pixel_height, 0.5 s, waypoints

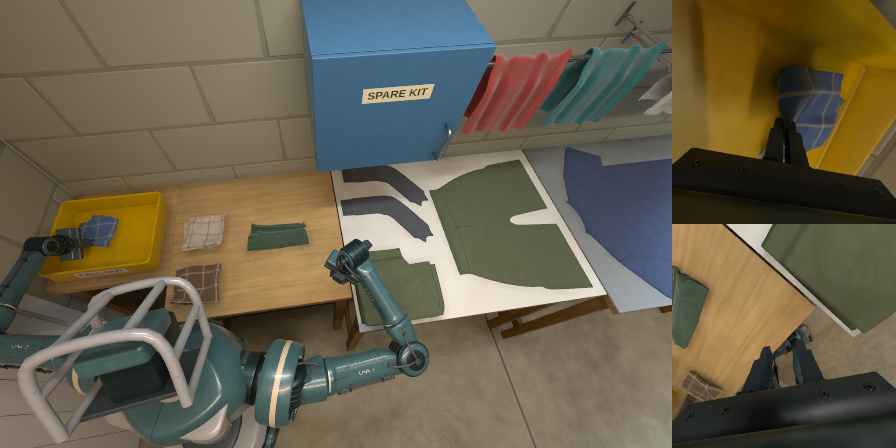R 29 921 322, -17 99 4, 85 16 -50, 33. L -904 1050 496, -5 87 49, -13 -49 86, 4. Base. Camera 1080, 2 87 49, 100 -2 0

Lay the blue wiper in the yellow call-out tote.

R338276159 L090242030499500500506 B500500500
